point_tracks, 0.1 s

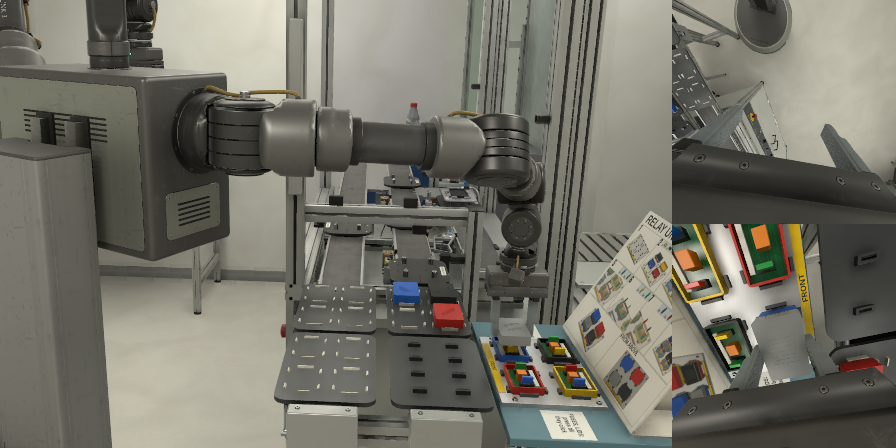R 339 202 1361, -2 96 26, -100 -3 5, 55. L -436 -270 1574, -2 96 26, -84 -16 51, 110. Base. Camera 598, 2 -96 -26
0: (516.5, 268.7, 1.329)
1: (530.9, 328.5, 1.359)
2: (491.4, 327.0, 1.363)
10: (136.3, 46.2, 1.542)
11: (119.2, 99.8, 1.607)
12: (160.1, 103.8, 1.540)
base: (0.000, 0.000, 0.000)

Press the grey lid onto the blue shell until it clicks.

0: (515.6, 273.3, 1.333)
1: (527.5, 332.8, 1.363)
2: (493.2, 331.5, 1.366)
10: (136.3, 46.3, 1.543)
11: (119.1, 99.9, 1.607)
12: (160.1, 103.9, 1.541)
